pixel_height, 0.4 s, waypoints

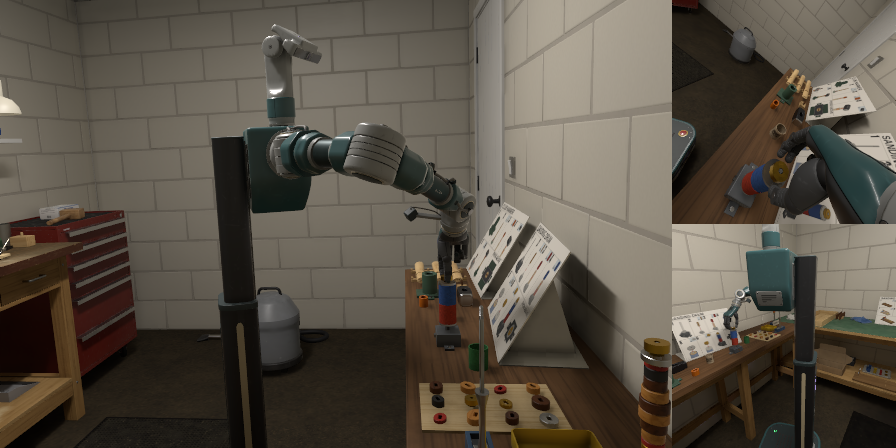R 263 335 1320, 0 100 0, 13 0 99, 40, tips 15 19 124, 24 74 126, 6 74 125, -10 40 66, -21 39 60. Base. Camera 515, -1 14 99, 100 5 0

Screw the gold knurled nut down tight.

R446274178500403499499t500499500i500501500m500500500r500500500l501500499 B500500500
